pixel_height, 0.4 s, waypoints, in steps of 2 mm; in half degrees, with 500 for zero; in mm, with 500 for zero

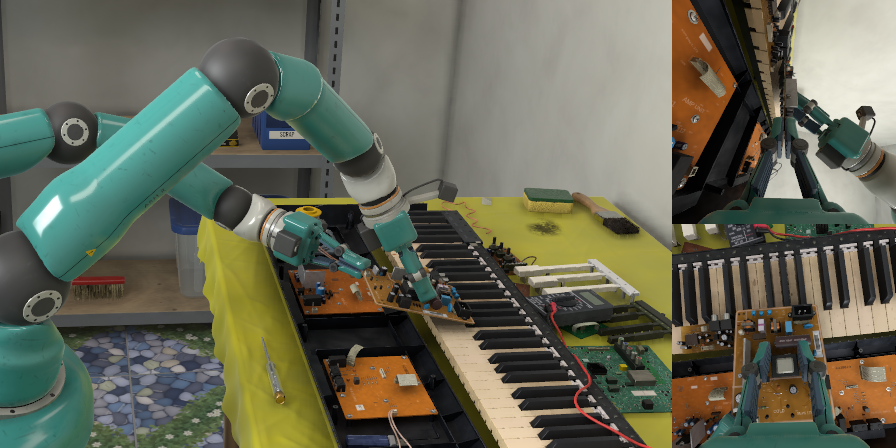R 168 627 1378, 48 87 6, 12 0 -99, 34. L 75 630 1435, 87 18 -45, 22 -98 2, 2. Camera 1502, 2 36 93, 100 -6 0

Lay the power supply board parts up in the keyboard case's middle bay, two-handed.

R400276444498498509466 L335255446498498508499
